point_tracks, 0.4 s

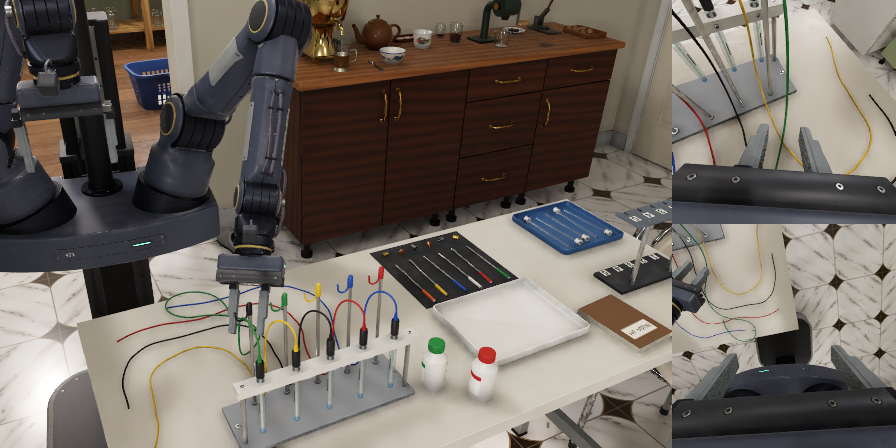R -409 -102 1009, -2 87 49, -94 15 -31, 110. L -151 174 1097, -6 97 -22, -100 -5 5, 36. Camera 1573, 2 -87 -49
0: (56.7, 81.5, 0.950)
1: (114.9, 152.4, 1.029)
2: (25.6, 162.5, 0.988)
10: (251.6, 256.2, 1.123)
11: (229.3, 325.5, 1.098)
12: (262.0, 327.3, 1.096)

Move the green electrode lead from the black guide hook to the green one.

0: (56.6, 81.5, 0.950)
1: (114.9, 152.4, 1.029)
2: (25.6, 162.6, 0.988)
10: (250.7, 260.6, 1.122)
11: (228.3, 330.1, 1.097)
12: (261.1, 331.9, 1.094)
